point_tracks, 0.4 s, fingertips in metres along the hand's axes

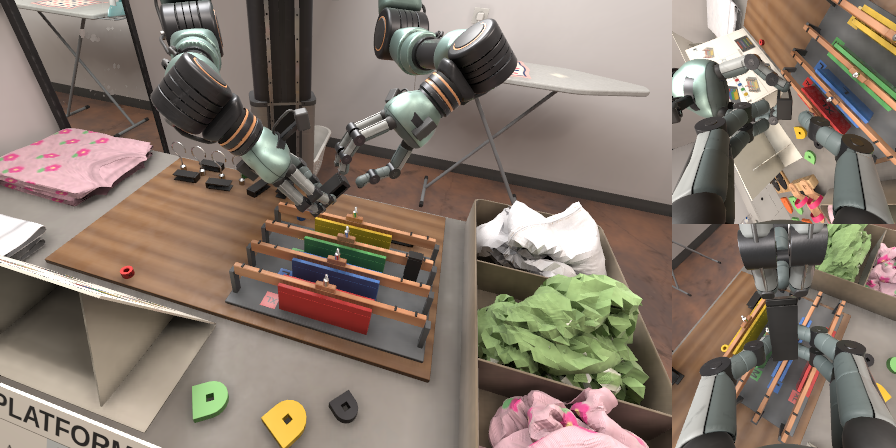R -25 -46 569, 64 47 61, 23 64 -73, 18, tips 0 -18 144, 12 17 146, -12 17 146. L 29 -83 551, -73 62 30, 63 44 64, 32, tips 0 25 146, 12 -24 147, -12 -24 147. Base. Camera 1397, 6 -76 -64
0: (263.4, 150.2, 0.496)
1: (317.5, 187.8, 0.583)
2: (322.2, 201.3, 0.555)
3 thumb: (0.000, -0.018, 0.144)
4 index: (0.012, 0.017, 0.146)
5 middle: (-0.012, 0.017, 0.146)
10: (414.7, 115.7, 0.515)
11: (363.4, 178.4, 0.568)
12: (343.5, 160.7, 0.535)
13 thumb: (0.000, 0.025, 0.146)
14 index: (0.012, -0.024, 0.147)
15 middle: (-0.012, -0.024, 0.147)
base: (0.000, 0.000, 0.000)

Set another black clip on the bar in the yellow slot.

0: (263.2, 150.4, 0.495)
1: (318.3, 190.4, 0.577)
2: (321.1, 198.7, 0.560)
3 thumb: (0.000, 0.004, 0.134)
4 index: (0.012, -0.002, 0.138)
5 middle: (-0.012, -0.001, 0.139)
10: (401.6, 126.6, 0.522)
11: (349.8, 185.8, 0.570)
12: (334.8, 173.5, 0.545)
13 thumb: (0.000, 0.018, 0.146)
14 index: (0.012, -0.016, 0.147)
15 middle: (-0.012, -0.016, 0.147)
